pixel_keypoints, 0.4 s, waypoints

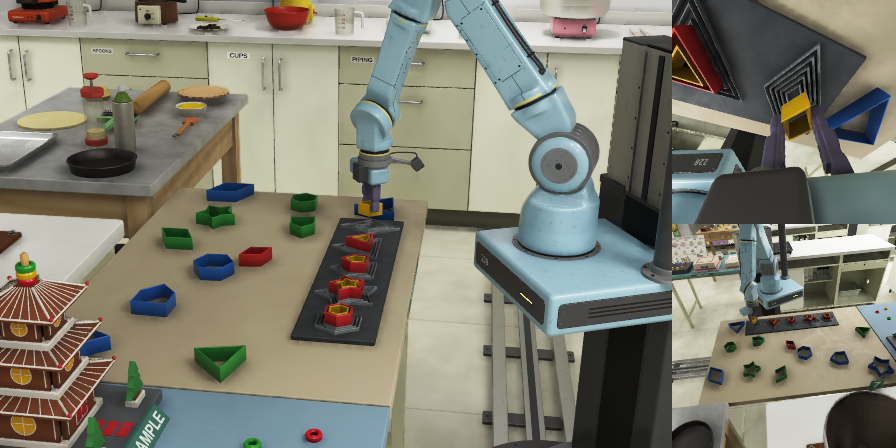R 79 -39 1952, 0 94 35, -42 -32 85, 27. Base. Camera 1527, 0 -93 -36

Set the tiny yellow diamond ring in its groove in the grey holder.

R537395501540482503532473500 B500500500
